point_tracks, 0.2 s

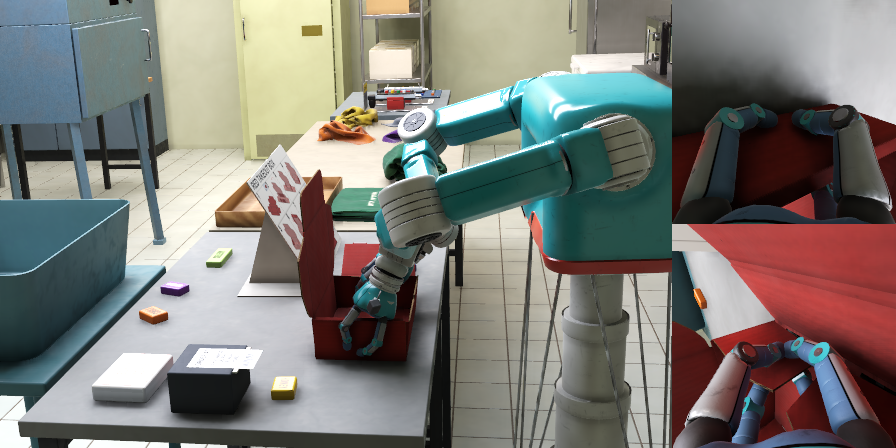R 56 147 1918, -71 66 24, 44 68 -58, 0, tips 0 -6 122, 6 0 122, 0 8 124, -7 0 122. L 36 229 1689, -39 90 18, -74 -20 -64, 20, tips 0 19 120, 17 0 119, 0 -14 118, -12 0 117. Base. Camera 714, -4 -96 -28
0: (402.8, 255.4, 1.890)
1: (359.2, 288.9, 1.924)
2: (363.6, 295.9, 1.912)
3: (0.000, -0.006, 0.122)
4: (0.006, 0.000, 0.122)
5: (0.000, 0.008, 0.124)
6: (-0.007, 0.000, 0.122)
10: (380.5, 288.6, 1.667)
11: (346.8, 344.7, 1.676)
12: (362.2, 347.0, 1.701)
13: (0.000, 0.019, 0.120)
14: (0.017, 0.000, 0.119)
15: (0.000, -0.014, 0.118)
16: (-0.012, 0.000, 0.117)
base: (0.000, 0.000, 0.000)

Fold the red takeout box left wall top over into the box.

0: (403.0, 260.2, 1.894)
1: (359.9, 294.0, 1.928)
2: (364.2, 300.8, 1.916)
3: (0.000, 0.023, 0.097)
4: (-0.029, 0.000, 0.084)
5: (0.000, -0.032, 0.081)
6: (0.029, 0.000, 0.084)
10: (381.5, 294.4, 1.666)
11: (349.5, 350.0, 1.681)
12: (358.9, 351.5, 1.697)
13: (0.000, -0.003, 0.105)
14: (-0.013, 0.000, 0.097)
15: (0.000, 0.012, 0.098)
16: (0.011, 0.000, 0.099)
